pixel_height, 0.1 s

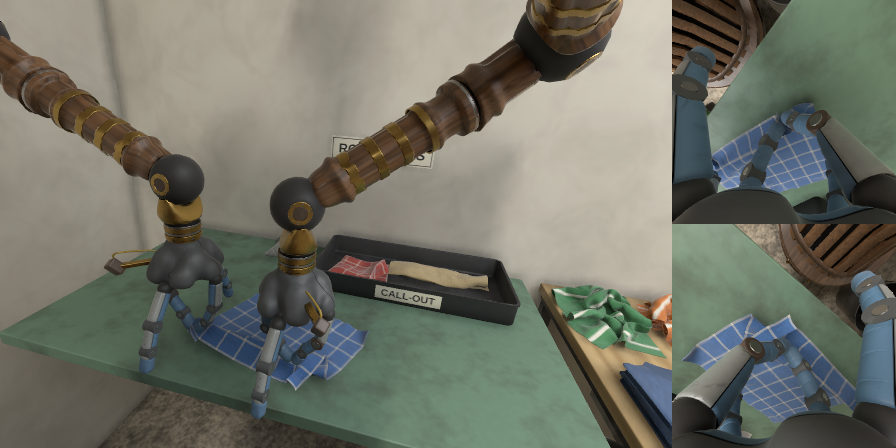R -47 438 468, 0 100 0, -93 0 37, 0, tips 0 -2 177, 115 0 177, 0 12 177, -115 0 177. L -251 428 535, 0 100 0, -96 0 28, 0, tips 0 9 179, 116 0 177, 0 -11 179, -116 0 177. Base. Camera 485, 2 36 93, 100 -6 0

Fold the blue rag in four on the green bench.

R294355047t500494500i509500496m500501499r491500495 L193321056500500500499t500488493i500500500m501517490r500500500 B500500500
